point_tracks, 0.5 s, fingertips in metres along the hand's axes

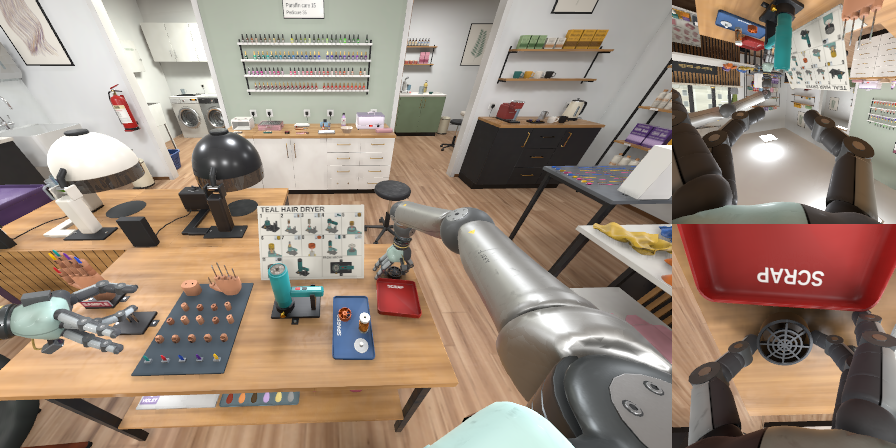R 244 199 927, 1 81 59, -100 2 -2, 56, tips 0 -37 144, 23 79 145, 0 37 147, -23 79 145. L -460 167 494, 78 -4 62, -55 -50 67, 43, tips 0 32 145, 23 -103 129, 0 -29 147, -23 -103 129. Base. Head -24 36. Camera 730, 0 -80 -59
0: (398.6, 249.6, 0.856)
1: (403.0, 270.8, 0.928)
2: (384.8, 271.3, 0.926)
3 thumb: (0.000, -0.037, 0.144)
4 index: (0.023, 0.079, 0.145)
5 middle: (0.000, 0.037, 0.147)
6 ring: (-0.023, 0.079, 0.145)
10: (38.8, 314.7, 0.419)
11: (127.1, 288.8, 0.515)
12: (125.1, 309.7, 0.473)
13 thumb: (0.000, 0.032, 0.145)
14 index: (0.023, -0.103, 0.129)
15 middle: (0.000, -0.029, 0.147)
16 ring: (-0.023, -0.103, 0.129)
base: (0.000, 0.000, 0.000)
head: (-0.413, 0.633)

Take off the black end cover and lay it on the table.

0: (399.2, 247.2, 0.849)
1: (405.6, 268.6, 0.921)
2: (383.4, 269.2, 0.919)
3 thumb: (0.000, -0.046, 0.145)
4 index: (0.023, 0.093, 0.137)
5 middle: (0.000, 0.044, 0.147)
6 ring: (-0.023, 0.093, 0.137)
10: (38.9, 314.6, 0.419)
11: (127.2, 288.7, 0.515)
12: (125.2, 309.7, 0.473)
13 thumb: (0.000, 0.032, 0.144)
14 index: (0.023, -0.103, 0.128)
15 middle: (0.000, -0.030, 0.147)
16 ring: (-0.023, -0.103, 0.128)
head: (-0.410, 0.633)
